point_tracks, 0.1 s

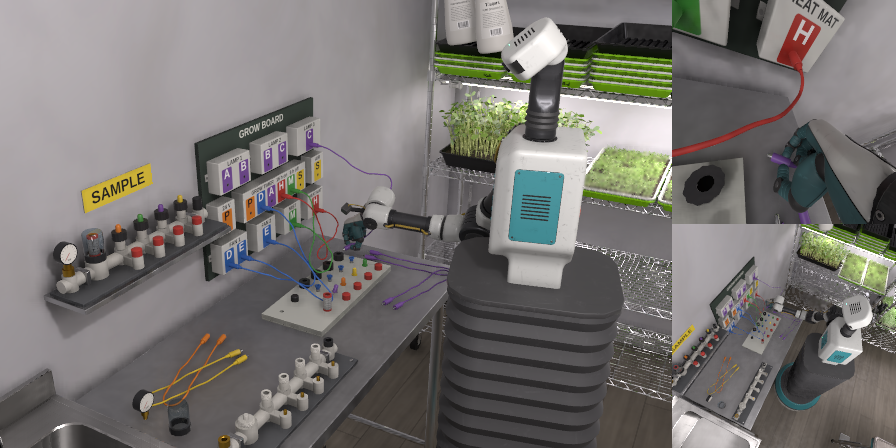R 45 79 2226, -13 93 34, -44 -36 82, 1, tips 17 34 106, 19 56 107, 7 44 68, -10 40 61, -21 40 55. Base. Camera 975, 0 -92 -40
0: (355.0, 212.1, 2.185)
1: (351.1, 249.5, 2.217)
2: (348.0, 246.9, 2.234)
3: (0.017, 0.034, 0.106)
4: (0.019, 0.056, 0.107)
5: (0.007, 0.044, 0.068)
6: (-0.010, 0.040, 0.061)
7: (-0.021, 0.040, 0.055)
base: (0.000, 0.000, 0.000)

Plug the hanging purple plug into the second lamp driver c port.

0: (355.1, 207.8, 2.179)
1: (351.1, 245.3, 2.211)
2: (348.1, 242.8, 2.228)
3: (0.018, 0.046, 0.101)
4: (0.021, 0.046, 0.101)
5: (0.007, 0.044, 0.066)
6: (-0.010, 0.040, 0.058)
7: (-0.021, 0.040, 0.054)
